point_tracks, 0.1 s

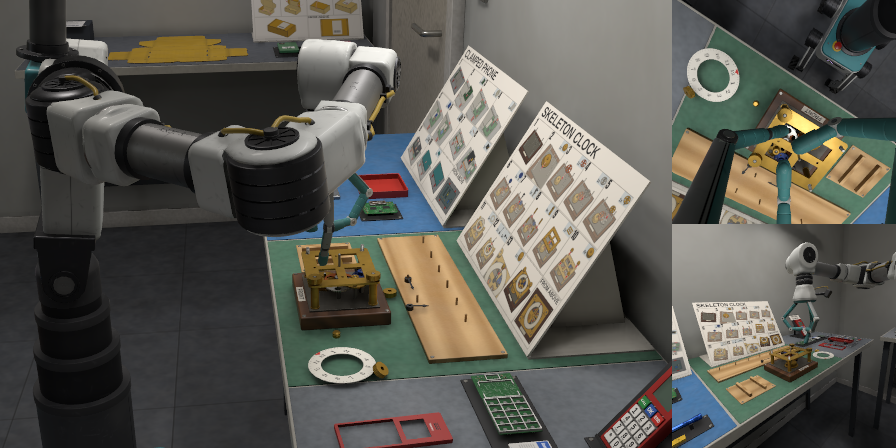R -20 52 1380, -2 92 38, -17 -38 91, 8, tips 0 0 200, 14 8 146, -13 8 146. Camera 683, -1 -92 -38
0: (323.2, 182.5, 1.334)
1: (323.2, 260.9, 1.367)
2: (320.4, 253.2, 1.393)
3: (0.000, 0.000, 0.200)
4: (0.014, 0.008, 0.146)
5: (-0.013, 0.008, 0.146)

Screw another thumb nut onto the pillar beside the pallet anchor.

0: (358.4, 177.9, 1.364)
1: (354.2, 254.6, 1.397)
2: (343.7, 247.6, 1.417)
3: (0.000, 0.000, 0.199)
4: (0.014, 0.007, 0.146)
5: (-0.014, 0.008, 0.146)
